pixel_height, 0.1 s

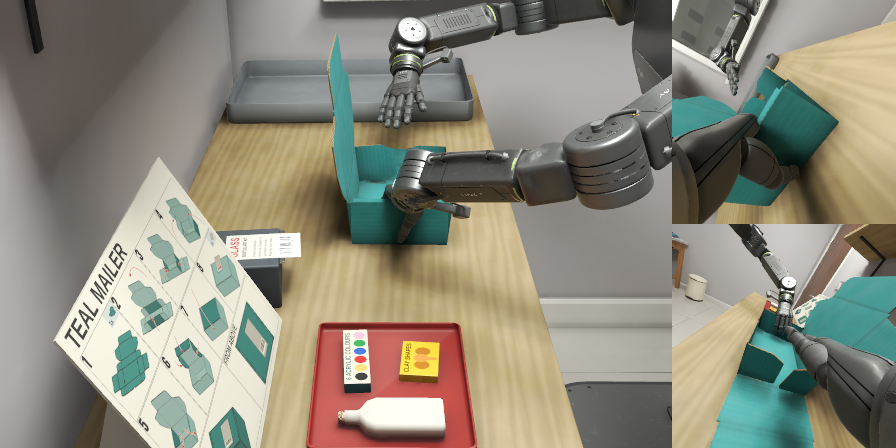R 136 633 1603, 14 93 -33, -33 -27 -90, 25, tips 47 87 63, 22 121 81, 3 129 86, -15 121 82, -34 103 72. L 91 695 1297, -24 95 19, -12 16 -98, 13, tips 13 -26 104, 18 -53 105, 4 -52 105, -11 -53 102, -23 -54 92. Camera 719, -1 46 89, 100 3 0

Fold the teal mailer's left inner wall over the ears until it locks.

R410145067483485498499t500500499i500500500m500500500r500500500l500500500 L401235015497499501487t500500500i499508497m500506497r501503498l500501499
